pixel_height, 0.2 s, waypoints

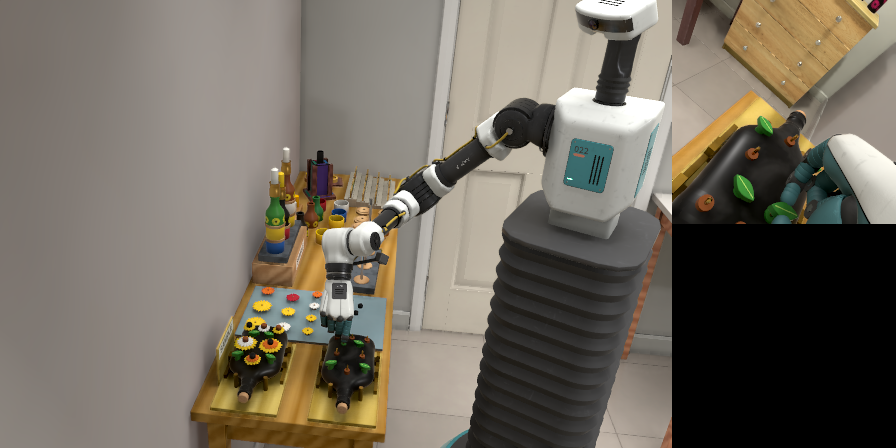R 50 897 1202, 0 100 0, -1 0 -100, 2, tips 18 34 106, 18 58 108, 7 45 63, -10 42 56, -22 42 51. Base. Camera 977, 2 45 89, 100 -4 0

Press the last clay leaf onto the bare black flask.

R341340073500500500498t500503498i501497498m500500500r500500501l501499501 B499500500
